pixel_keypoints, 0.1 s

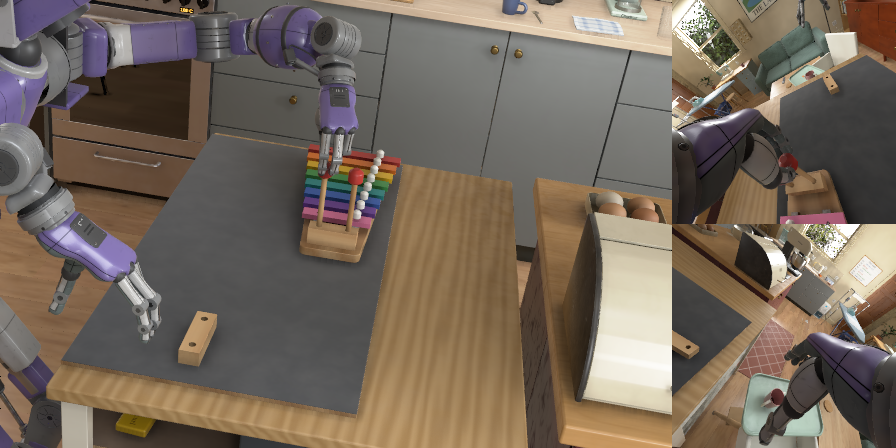R -280 109 1142, -12 87 48, 98 17 -7, 96, tips 15 -12 123, 21 106 124, 4 106 125, -13 107 122. L -18 -106 1670, -11 88 47, -18 -48 86, 18, tips 15 -30 124, 24 -63 125, 6 -64 125, -10 -43 56. Base. Camera 1767, 12 -87 -48

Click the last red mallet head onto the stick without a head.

R269504500 L496323504487412500490421508t503476491i497514495m500511496r500500500 B500500500
